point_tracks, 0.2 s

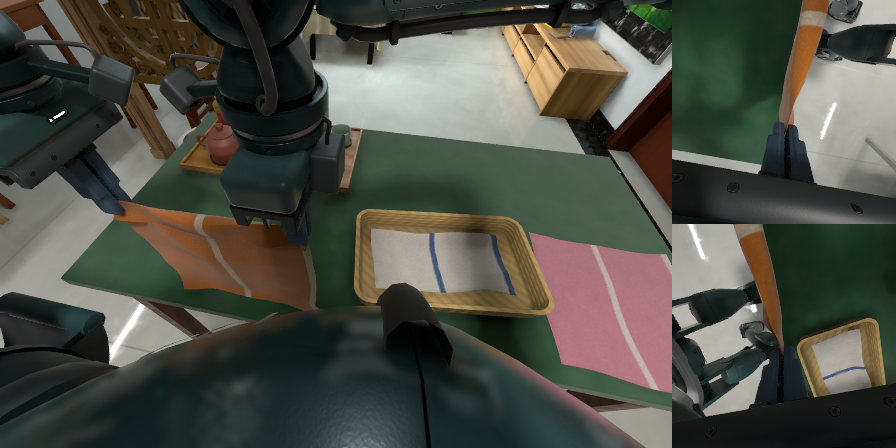R -39 6 290, 0 61 79, 20 -77 60, 3. L -257 -27 315, 0 63 78, -20 76 -61, 3. Base. Head 12 52. Camera 456, 0 -62 -79
0: (279.6, 128.9, 0.196)
1: (295.1, 237.7, 0.283)
2: (301.1, 220.7, 0.297)
10: (17.3, 96.4, 0.222)
11: (104.9, 206.4, 0.308)
12: (118.7, 192.4, 0.322)
base: (0.000, 0.000, 0.000)
head: (0.210, 0.907)

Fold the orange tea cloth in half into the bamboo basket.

0: (276.6, 111.7, 0.185)
1: (293.4, 231.0, 0.273)
2: (300.1, 212.3, 0.288)
10: (2.2, 79.9, 0.212)
11: (96.2, 199.3, 0.297)
12: (112.3, 183.6, 0.313)
